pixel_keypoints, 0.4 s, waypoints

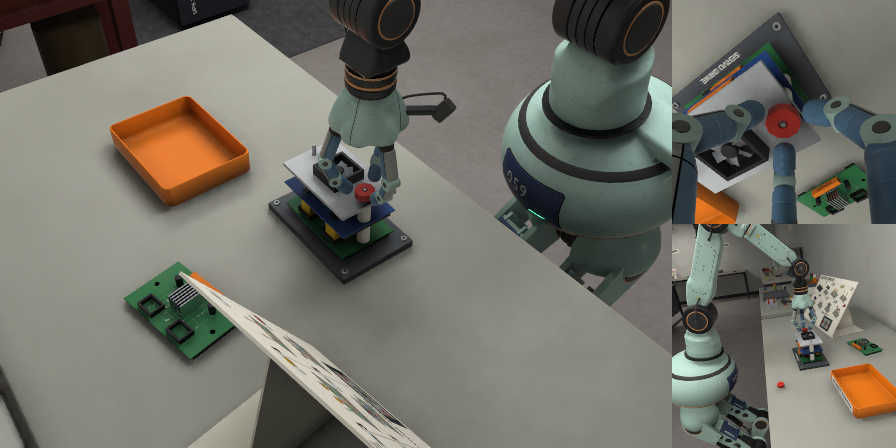R 39 -52 915, 0 71 70, -48 62 -63, 32, tips 0 -24 147, 21 12 147, -20 12 146. Base. Camera 732, 0 -71 -70

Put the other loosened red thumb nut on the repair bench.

R532325500549435486507442515t500500500i500500500m501499500
